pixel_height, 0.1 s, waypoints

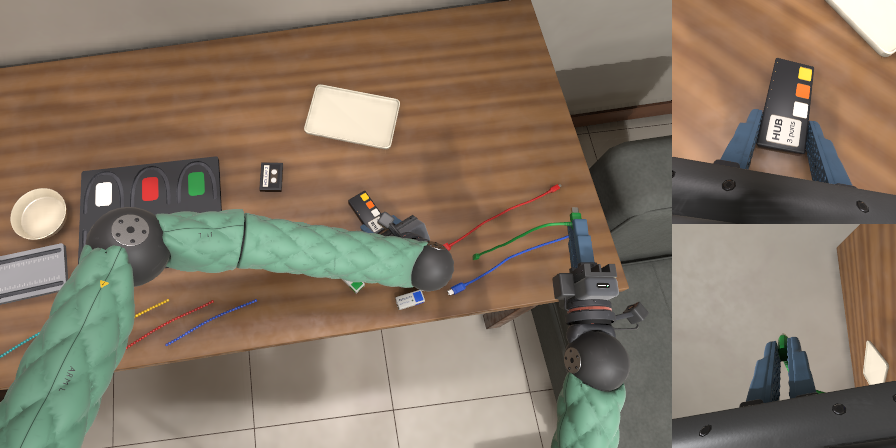R 382 839 289, 1 0 100, 0 100 0, 9. L 76 1089 386, -39 68 62, 85 0 53, 43. Camera 1107, -1 94 33, 100 1 0

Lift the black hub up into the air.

R576227269500500500491 L376222023500500499490
